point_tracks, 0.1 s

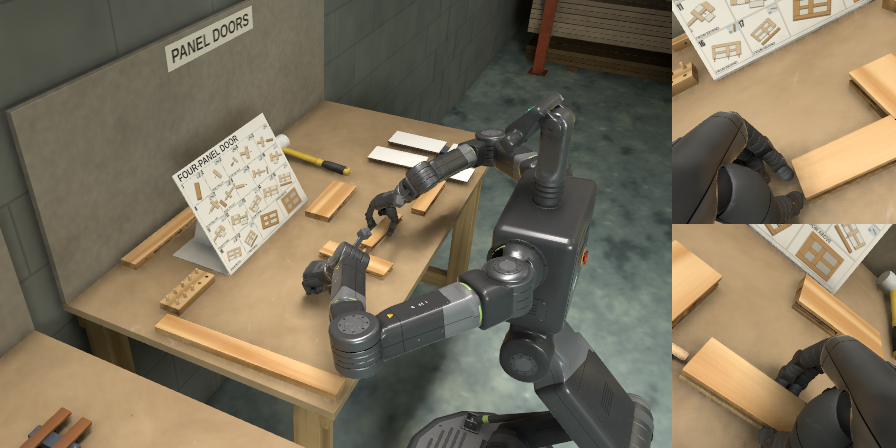R 131 14 1887, -1 82 57, -86 -30 42, 32, tips 17 22 124, 23 70 125, 6 69 125, -10 43 56, -22 42 51. L -24 166 1671, 14 64 76, 86 30 -41, 4, tips 15 -33 125, 16 -60 126, 7 -44 74, -10 -40 66, -22 -39 59. Base. Camera 1100, 1 -82 -57
0: (382.6, 192.4, 1.818)
1: (388.6, 230.7, 1.876)
2: (372.5, 225.3, 1.897)
3: (0.017, 0.022, 0.124)
4: (0.023, 0.070, 0.125)
5: (0.006, 0.069, 0.125)
6: (-0.010, 0.043, 0.056)
7: (-0.022, 0.042, 0.051)
10: (317.9, 260.0, 1.580)
11: (329.5, 289.8, 1.666)
12: (321.5, 286.6, 1.676)
13: (0.015, -0.033, 0.125)
14: (0.016, -0.060, 0.126)
15: (0.007, -0.044, 0.074)
16: (-0.010, -0.040, 0.066)
17: (-0.022, -0.039, 0.059)
base: (0.000, 0.000, 0.000)

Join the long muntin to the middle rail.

0: (382.4, 194.0, 1.820)
1: (386.1, 231.4, 1.880)
2: (374.6, 227.5, 1.896)
3: (0.018, 0.053, 0.114)
4: (0.021, 0.053, 0.121)
5: (0.006, 0.054, 0.120)
6: (-0.011, 0.042, 0.056)
7: (-0.022, 0.041, 0.051)
10: (317.8, 260.0, 1.580)
11: (329.5, 289.7, 1.666)
12: (321.5, 286.5, 1.676)
13: (0.015, -0.034, 0.125)
14: (0.015, -0.060, 0.126)
15: (0.006, -0.044, 0.074)
17: (-0.021, -0.038, 0.059)
base: (0.000, 0.000, -0.001)
